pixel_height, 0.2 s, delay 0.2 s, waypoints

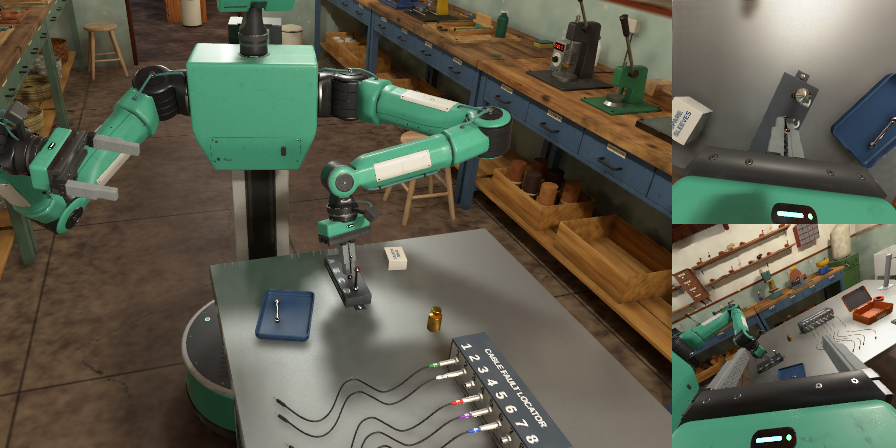R -336 411 843, 99 17 2, -2 20 -98, 110. L 56 741 1053, 14 96 -23, -84 -1 -54, 2. Camera 792, 2 51 86, 100 -4 0

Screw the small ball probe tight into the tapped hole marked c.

R120169381 L351267051500607499498
